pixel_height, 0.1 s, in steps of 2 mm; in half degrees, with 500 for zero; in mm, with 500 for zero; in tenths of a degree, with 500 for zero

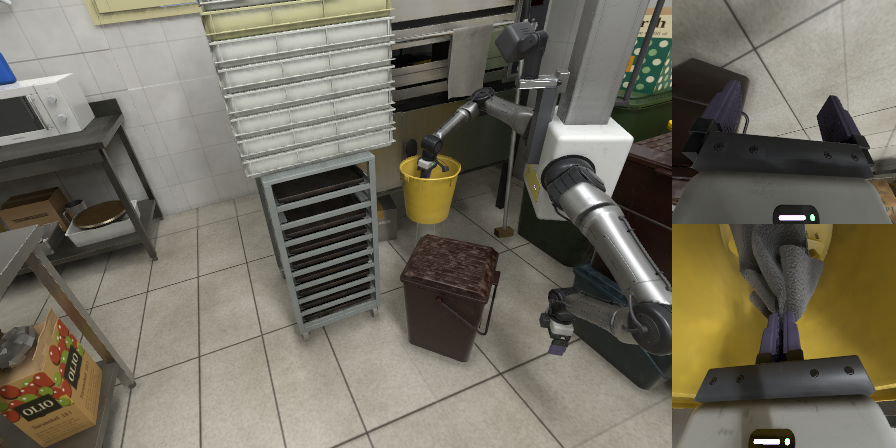R 353 771 1496, -11 99 10, -68 0 -73, 4. L 603 988 713, 0 100 0, -28 0 -96, 94. Base. Camera 1371, -6 55 83, 99 10 0

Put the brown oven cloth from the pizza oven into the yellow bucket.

R424176300500500500540 L551337191
